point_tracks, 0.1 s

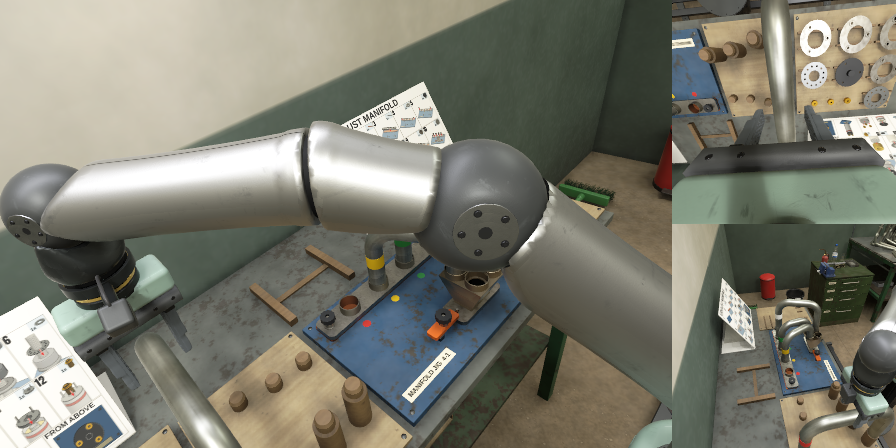R -217 163 498, 16 80 58, -72 49 -48, 58. Base. Camera 675, -16 -80 -58
0: (108.6, 287.4, 0.428)
1: (184.9, 337.6, 0.517)
2: (124.9, 379.4, 0.479)
base: (0.000, 0.000, 0.000)

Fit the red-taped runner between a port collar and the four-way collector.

0: (113.8, 292.9, 0.434)
1: (188.3, 341.6, 0.522)
2: (129.3, 383.3, 0.485)
